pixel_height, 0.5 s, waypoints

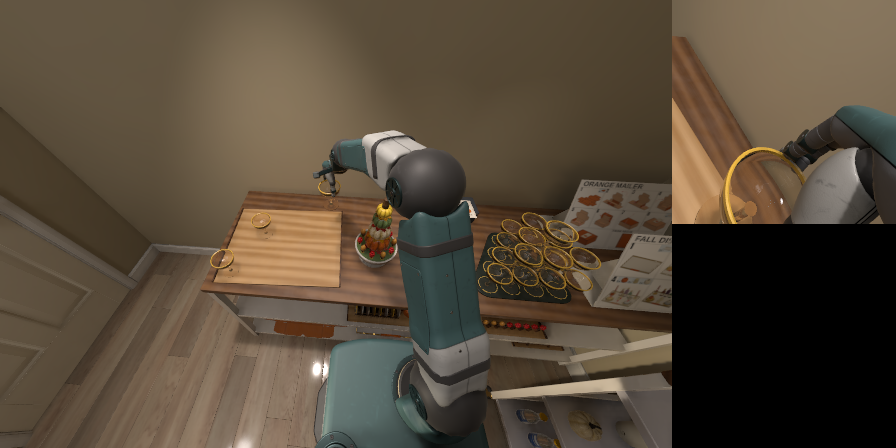R -22 558 648, 0 100 0, -29 0 96, 76, tips 15 3 125, 21 96 127, 4 93 125. Base. Camera 858, 0 77 64, 100 0 0

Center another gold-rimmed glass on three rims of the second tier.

R382172349500535500486t500517500i499495501m500492499 B500500500
